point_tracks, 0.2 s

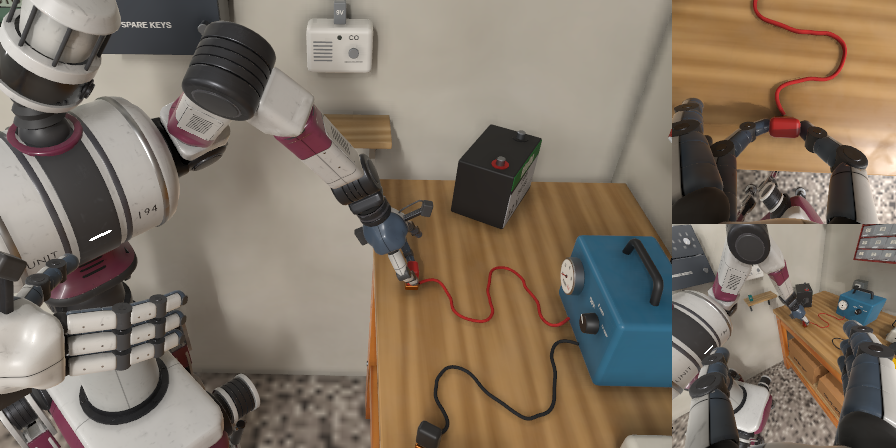R -223 69 590, 48 -30 82, 86 34 -38, 126, tips 0 -75 145, 23 74 147, 0 74 147, -23 74 147. L 143 86 1115, 48 69 53, -4 63 -78, 27, tips 0 24 144, 23 -92 138, 0 -21 146, -23 -91 138. Camera 810, 0 -78 -63
0: (0.8, 348.3, 0.491)
1: (64.3, 264.9, 0.618)
2: (168.3, 320.6, 0.563)
3: (0.000, -0.075, 0.145)
4: (0.023, 0.074, 0.147)
5: (0.000, 0.074, 0.147)
6: (-0.023, 0.074, 0.147)
10: (382.5, 224.8, 1.051)
11: (411.0, 276.9, 1.097)
12: (409.3, 259.9, 1.134)
13: (0.000, 0.024, 0.144)
14: (0.023, -0.092, 0.138)
15: (0.000, -0.021, 0.146)
16: (-0.023, -0.091, 0.138)

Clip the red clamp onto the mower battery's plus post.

0: (0.3, 348.1, 0.491)
1: (64.0, 264.8, 0.618)
2: (168.0, 320.5, 0.563)
10: (383.3, 215.2, 1.039)
11: (411.8, 265.5, 1.091)
12: (410.7, 254.0, 1.116)
13: (0.000, -0.003, 0.133)
14: (0.023, -0.084, 0.142)
15: (0.000, 0.017, 0.126)
16: (-0.023, -0.084, 0.142)
